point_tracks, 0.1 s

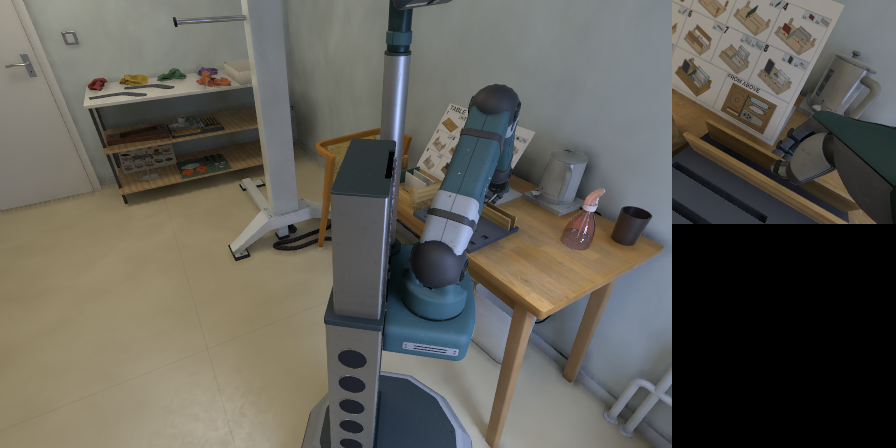R 533 -76 1304, -17 61 78, 86 -30 42, 1, tips 15 39 124, 23 54 125, 6 55 125. Base. Camera 1475, -2 -83 -56
0: (503.5, 177.7, 1.211)
1: (483.7, 202.3, 1.300)
2: (487.7, 200.7, 1.308)
3: (0.015, 0.039, 0.124)
4: (0.023, 0.054, 0.125)
5: (0.006, 0.055, 0.125)
base: (0.000, 0.000, 0.000)

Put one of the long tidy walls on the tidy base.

0: (504.2, 174.9, 1.205)
1: (484.4, 199.8, 1.294)
2: (488.3, 198.3, 1.303)
3: (0.017, 0.057, 0.117)
4: (0.022, 0.046, 0.121)
5: (0.005, 0.046, 0.121)
